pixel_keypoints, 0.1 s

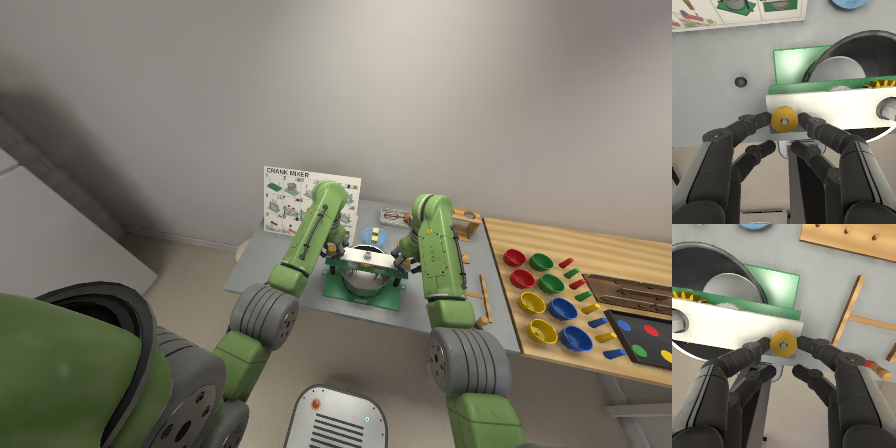R 231 135 728, 0 66 75, 100 0 0, 26, tips 18 -21 147, 18 21 147, -18 17 146, -18 -17 146. L -19 94 763, 0 66 75, 95 23 -20, 27, tips 19 21 147, 18 -21 148, -18 -17 146, -18 16 146. Base. Camera 823, 0 -66 -75

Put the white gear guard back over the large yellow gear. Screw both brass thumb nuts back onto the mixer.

R580528501565559502574560500t500513495i500481492m500486494r500514494 L493506502497541503489537500t500486493i500521490m500516492r500484491 B500500500
